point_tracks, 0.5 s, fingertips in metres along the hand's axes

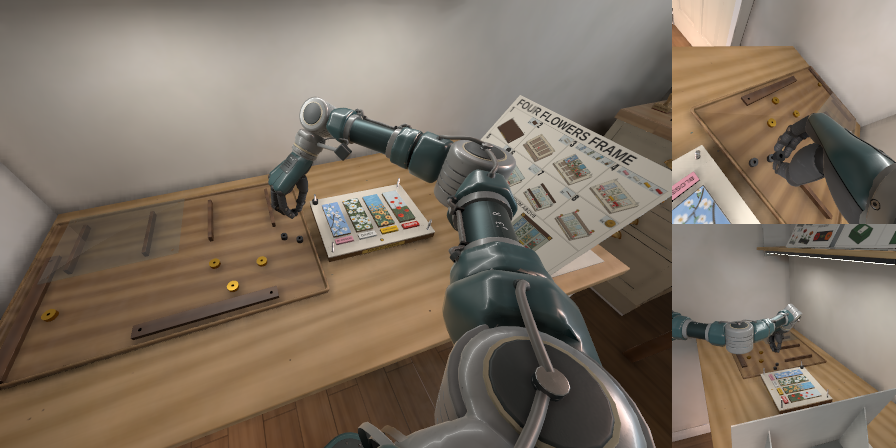R -104 -35 652, 1 69 72, -79 44 -42, 9, tips 15 34 124, 24 58 125, 6 57 125, -10 43 56, -22 42 51. Base. Head -38 46. Camera 559, 0 -69 -72
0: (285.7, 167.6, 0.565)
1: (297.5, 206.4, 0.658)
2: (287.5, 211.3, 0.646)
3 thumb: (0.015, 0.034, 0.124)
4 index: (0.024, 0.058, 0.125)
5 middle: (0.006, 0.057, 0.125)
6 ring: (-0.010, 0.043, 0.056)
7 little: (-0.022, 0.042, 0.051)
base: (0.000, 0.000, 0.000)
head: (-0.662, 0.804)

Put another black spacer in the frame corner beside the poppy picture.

0: (314.1, 157.5, 0.592)
1: (320.7, 197.6, 0.680)
2: (313.2, 199.4, 0.676)
3 thumb: (0.017, 0.045, 0.121)
4 index: (0.022, 0.050, 0.122)
5 middle: (0.006, 0.052, 0.123)
6 ring: (-0.010, 0.044, 0.055)
